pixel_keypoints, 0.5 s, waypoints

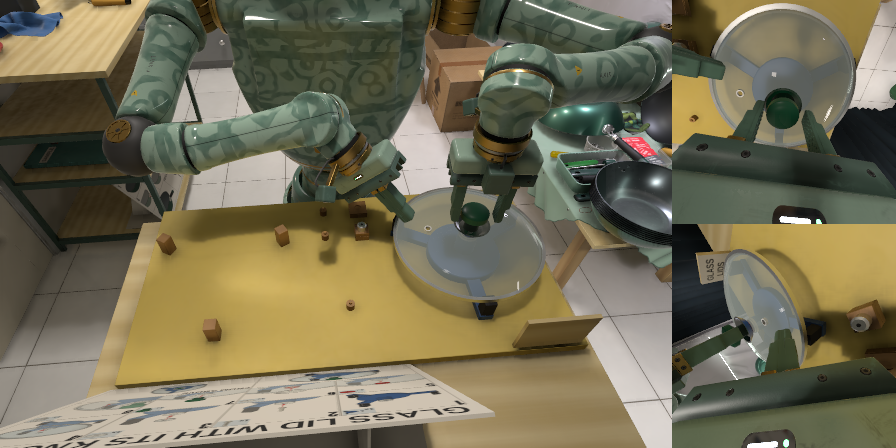R 115 -18 675, 68 65 33, -65 32 70, 0. L 215 -18 623, 3 68 73, 100 3 -7, 53. Base. Camera 573, -2 -68 -74

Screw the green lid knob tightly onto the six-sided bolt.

R520410504573482503561489508 L660387498645460536631505460 B500500500
